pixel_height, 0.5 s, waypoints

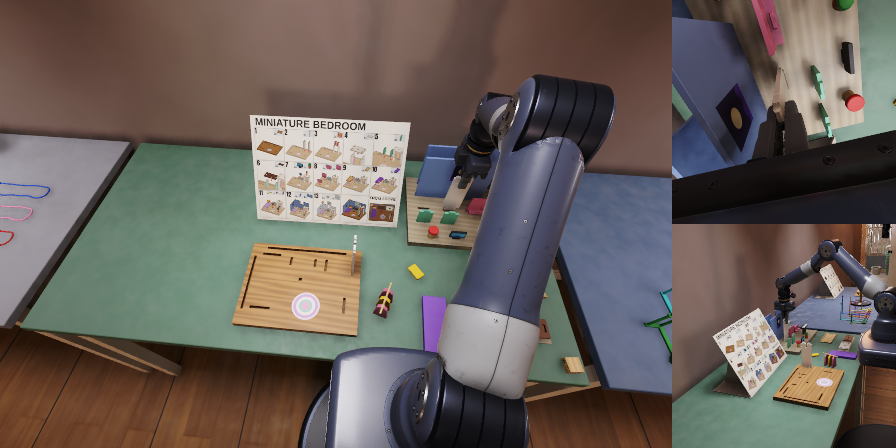R 343 643 582, 0 100 0, -9 0 -100, 6. Base. Head 5 55. Camera 787, 0 82 57, 100 0 0

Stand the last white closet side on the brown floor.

R444157263500544500494 B500500500
